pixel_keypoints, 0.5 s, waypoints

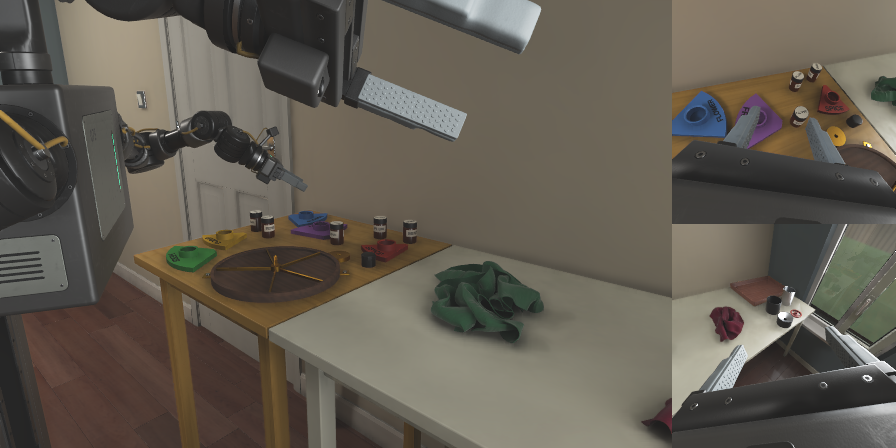R 77 -82 273, 92 39 -6, 1 -16 -99, 110. L -99 -111 1293, 82 46 34, 23 28 -93, 65. Camera 1237, -2 -96 -28

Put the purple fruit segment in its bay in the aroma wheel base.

R445176501606350501673189501 L453449541488488571471480557
